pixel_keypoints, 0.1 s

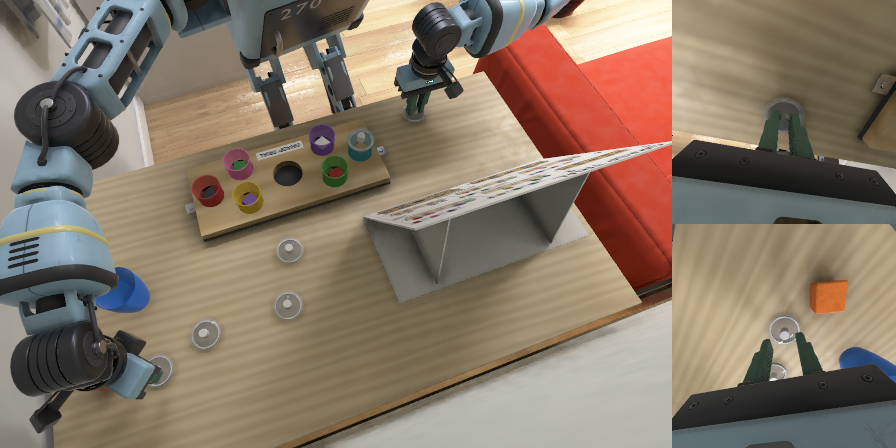R -315 240 635, 0 41 91, -90 -39 18, 33. L 184 -269 898, 0 41 91, -94 30 -14, 15. Base. Camera 732, -1 -41 -91

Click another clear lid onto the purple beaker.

R269707500 L586255476571318480579315478
